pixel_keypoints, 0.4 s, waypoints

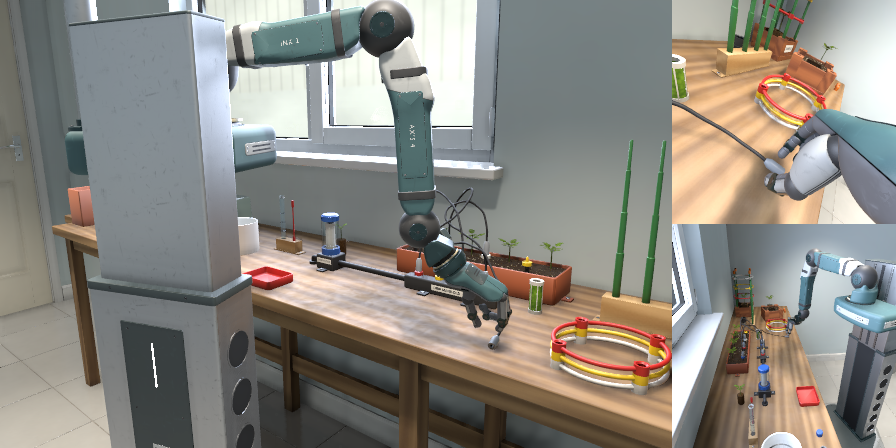R 294 193 996, 18 88 45, 83 11 -54, 14, tips 15 26 124, 15 68 125, 6 43 74. Base. Camera 459, -2 -98 -22

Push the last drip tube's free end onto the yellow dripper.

R653591498649665496664670499t500504500i500496500m500500499 B500500500
